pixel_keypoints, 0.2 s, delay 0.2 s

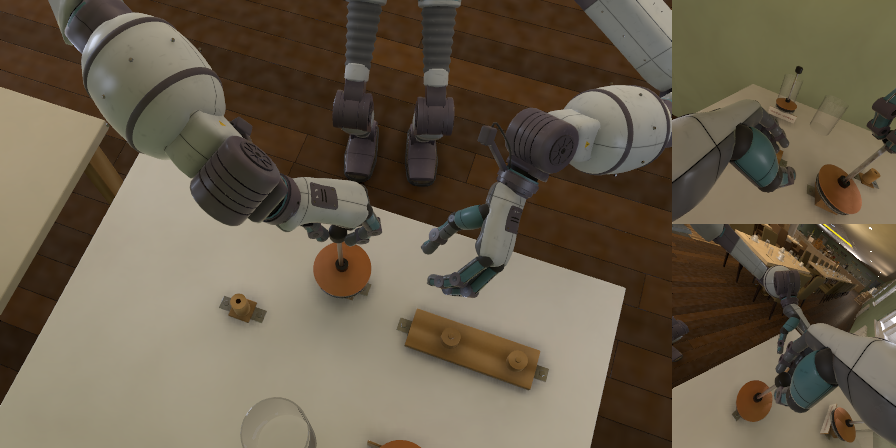R 1 10 1043, 3 41 91, 100 -8 0, 22, tips 20 36 153, 34 79 154, 9 78 154. L 162 63 1123, -71 41 57, -18 -89 41, 36, tips 21 -29 153, 30 -86 154, 6 -86 154. Base. Camera 2011, -4 -40 -92

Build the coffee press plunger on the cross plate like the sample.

R498458501491529493511492508t500497500i500504500m500505500 L661513500594534500603581500t500499500i500500500m500500500 B500500500
